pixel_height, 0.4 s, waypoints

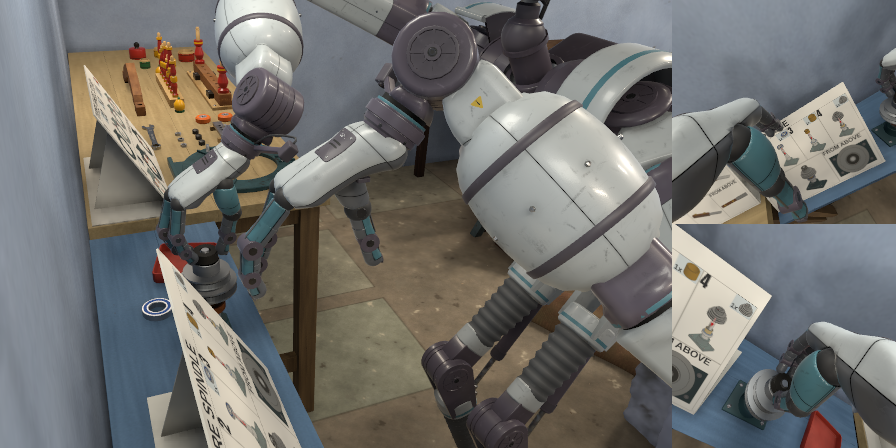R -190 510 832, 0 100 3, -92 1 -38, 31, tips 21 31 153, 33 81 154, 9 83 154. L -9 369 576, 0 100 0, 92 0 39, 119, tips 22 14 152, 30 -130 154, 6 -130 154. Base. Camera 703, 2 48 88, 100 -4 0

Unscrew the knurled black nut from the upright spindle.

R202248192498428498503t499498500i500504501m500501500 L313264333500500500500 B500500500
